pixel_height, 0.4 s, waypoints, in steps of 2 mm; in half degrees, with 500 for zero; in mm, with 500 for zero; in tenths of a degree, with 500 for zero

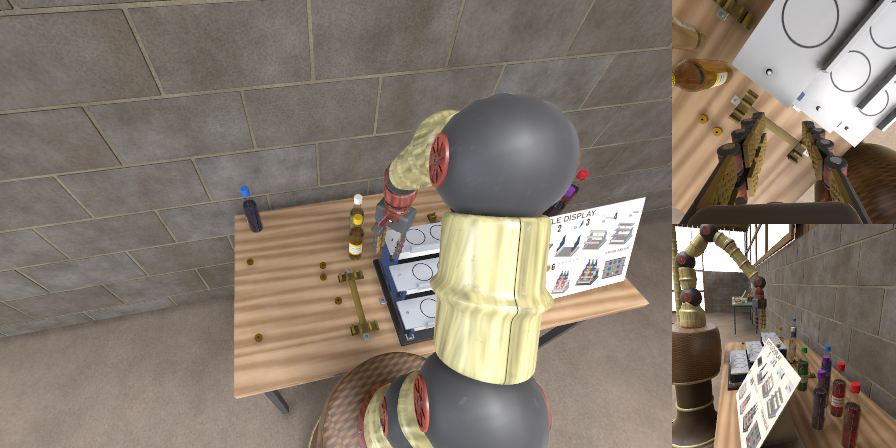R 152 731 509, 1 100 0, 79 -1 -61, 42. Base. Camera 1720, 0 77 63, 100 0 0

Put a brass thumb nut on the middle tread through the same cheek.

R361263473500433501500 B500501500
